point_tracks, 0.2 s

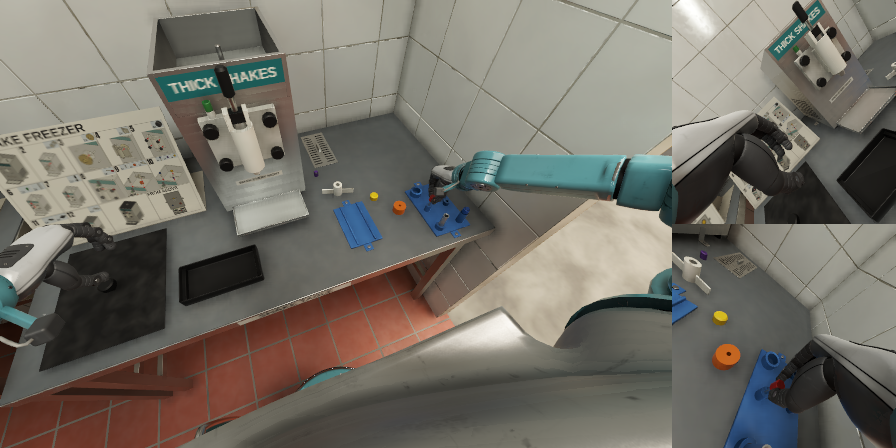R 285 -81 732, 0 57 82, -10 -82 57, 3, tips 15 33 124, 16 58 125, 6 44 71. L -392 61 415, -6 29 96, 17 95 -28, 36, tips 16 -21 124, 24 -72 125, 6 -72 125. Base. Camera 1345, 0 -57 -82
0: (447.0, 164.3, 0.633)
1: (433.3, 198.6, 0.725)
2: (430.8, 192.6, 0.738)
3: (0.015, 0.033, 0.124)
4: (0.016, 0.058, 0.125)
5: (0.006, 0.044, 0.071)
10: (15.9, 244.7, 0.301)
11: (98.4, 276.3, 0.408)
12: (101.4, 243.5, 0.423)
13: (0.016, -0.021, 0.124)
14: (0.024, -0.072, 0.125)
15: (0.006, -0.072, 0.125)
base: (0.000, 0.000, 0.000)

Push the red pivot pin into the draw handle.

0: (450.2, 156.9, 0.613)
1: (435.1, 192.6, 0.706)
2: (432.8, 187.4, 0.718)
3: (0.017, 0.050, 0.119)
4: (0.019, 0.042, 0.119)
5: (0.006, 0.044, 0.068)
10: (15.8, 245.0, 0.301)
11: (98.4, 276.5, 0.408)
12: (101.3, 243.6, 0.423)
